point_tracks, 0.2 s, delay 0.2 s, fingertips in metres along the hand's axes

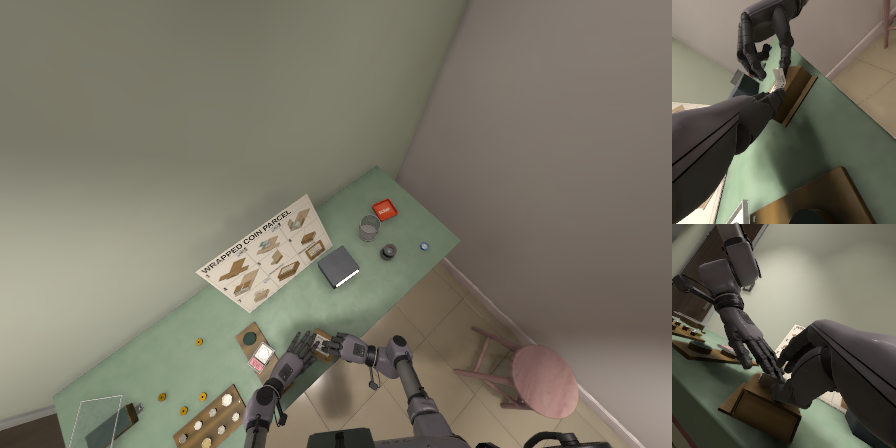R -29 442 807, -79 12 60, -55 -57 -61, 24, tips 15 26 124, 22 64 125, 5 64 125, -11 40 66, -27 37 59. L -150 497 843, -9 14 99, -71 68 -16, 31, tips 55 -104 75, 31 -145 94, 5 -154 102, -20 -145 97, -44 -123 85. Base. Camera 1834, 0 -41 -91
0: (355.4, 354.7, 0.735)
1: (330.4, 348.6, 0.820)
2: (323.4, 345.6, 0.794)
3 thumb: (0.015, 0.026, 0.124)
4 index: (0.022, 0.064, 0.125)
5 middle: (0.005, 0.064, 0.125)
6 ring: (-0.011, 0.040, 0.066)
7 little: (-0.027, 0.037, 0.059)
10: (291.3, 373.2, 0.724)
11: (289.6, 362.0, 0.839)
12: (299.7, 351.4, 0.847)
13 thumb: (0.055, -0.104, 0.075)
14 index: (0.031, -0.145, 0.094)
15 middle: (0.005, -0.154, 0.102)
16 ring: (-0.020, -0.145, 0.097)
17 little: (-0.044, -0.123, 0.085)
base: (0.000, 0.000, 0.000)

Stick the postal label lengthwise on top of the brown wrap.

0: (355.7, 355.1, 0.734)
1: (331.2, 349.1, 0.821)
2: (323.1, 345.7, 0.791)
3 thumb: (0.015, 0.019, 0.125)
10: (292.1, 372.9, 0.727)
11: (290.0, 361.9, 0.841)
12: (299.3, 352.1, 0.850)
13 thumb: (0.056, -0.104, 0.075)
14 index: (0.030, -0.139, 0.102)
15 middle: (0.005, -0.151, 0.104)
17 little: (-0.044, -0.124, 0.084)
